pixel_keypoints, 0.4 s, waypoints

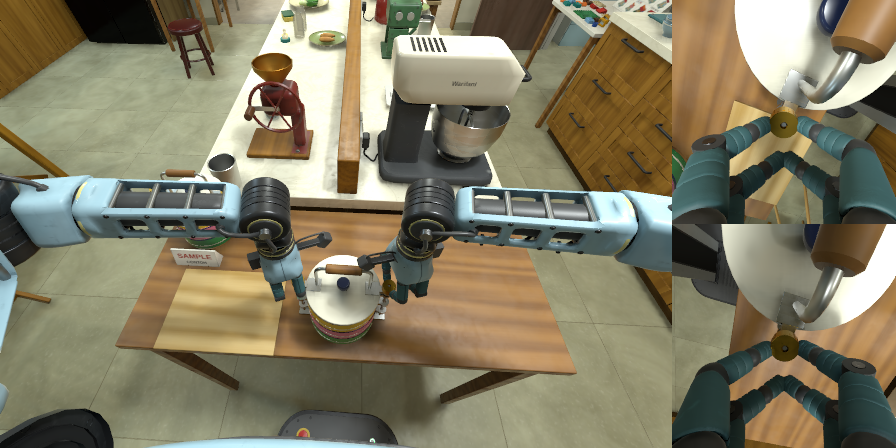R 124 117 562, 0 61 80, -23 -77 59, 18, tips 18 -16 130, 19 18 131, -19 5 127, -19 -5 127. L -95 115 564, 0 61 80, 32 75 -57, 18, tips 20 17 129, 19 -17 130, -19 -5 127, -19 5 127. Base. Head 4 53. Camera 683, 0 -60 -80

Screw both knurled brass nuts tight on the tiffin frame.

R575540498564597506561581490t501530483i500458471m500471476r500530477 L441536501451593508451576494t499473486i500542471m500531476r500469476 B500500500 E500500
